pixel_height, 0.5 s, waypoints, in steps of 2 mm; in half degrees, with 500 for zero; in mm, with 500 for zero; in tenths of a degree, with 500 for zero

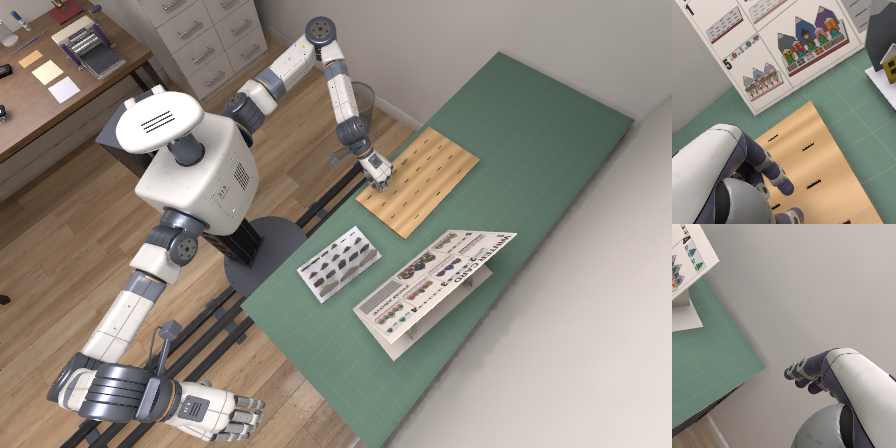R -258 713 -52, 0 100 0, 95 0 -32, 96, tips 15 -12 123, 21 106 124, 4 106 125, -13 107 122, -28 104 102. L 63 1000 560, 7 100 -7, -74 10 66, 4, tips 15 -33 124, 16 -61 126, 6 -44 74, -10 -40 66, -22 -39 60. Base. Camera 1877, -7 92 39, 100 8 0

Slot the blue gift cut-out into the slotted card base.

R231396582500500500500 L406154433501495499501i500500500m500500500r500500500l500500500 B500500500
